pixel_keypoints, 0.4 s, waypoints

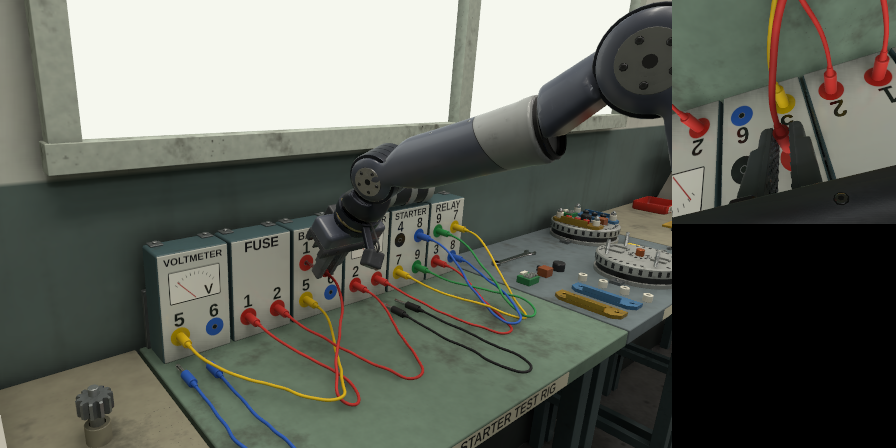R -20 75 842, -37 65 66, -79 16 -60, 12. Base. Camera 423, 3 -96 -28

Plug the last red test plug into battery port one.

R507490521485557515476561524 B500500500
